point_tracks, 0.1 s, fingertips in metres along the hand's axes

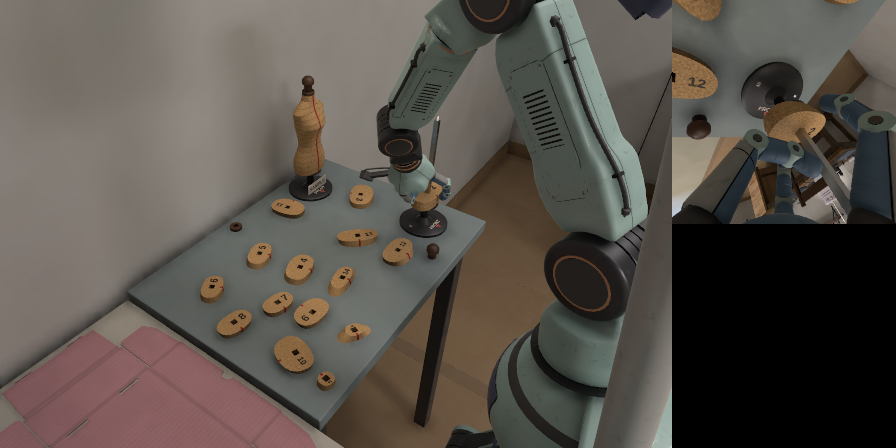R 180 -57 1168, 28 44 85, 51 -82 25, 70, tips 0 28 102, 44 25 147, -44 25 147. Base. Camera 1576, 1 -79 -61
0: (408.5, 168.0, 1.065)
1: (407.8, 213.8, 1.156)
2: (427.1, 180.2, 1.179)
3 thumb: (0.000, 0.028, 0.102)
4 index: (0.044, 0.025, 0.147)
5 middle: (-0.044, 0.025, 0.147)
base: (0.000, 0.000, 0.000)

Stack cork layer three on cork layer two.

0: (396.9, 165.2, 1.050)
1: (397.2, 210.9, 1.143)
2: (416.3, 176.6, 1.165)
4 index: (0.044, 0.025, 0.146)
